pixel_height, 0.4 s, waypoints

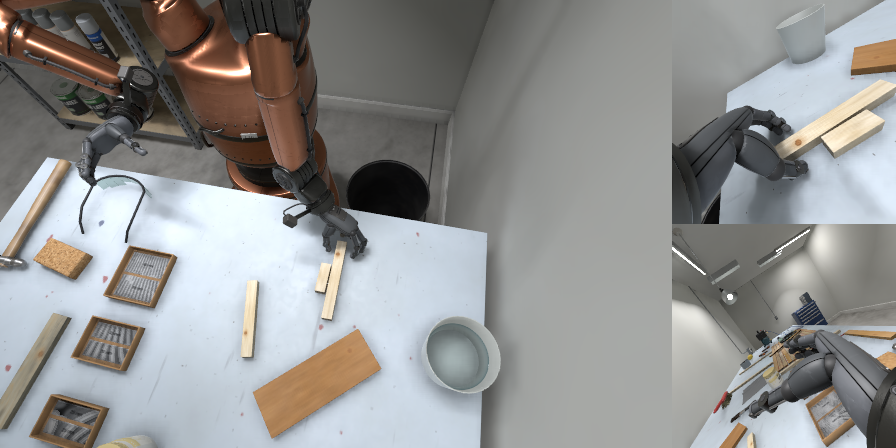R -426 489 379, 58 1 -81, -81 -12 -58, 81, tips 13 -10 103, 18 89 104, 3 90 105, -11 90 102. L -23 733 299, -8 91 -41, -98 1 20, 48, tips 12 -10 104, 20 -67 105, 5 -75 105, -8 -34 54. Camera 749, -4 89 45, 100 5 0

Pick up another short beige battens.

R114162260 L322249063501498501496t500500500i500499500m501508500r500500501
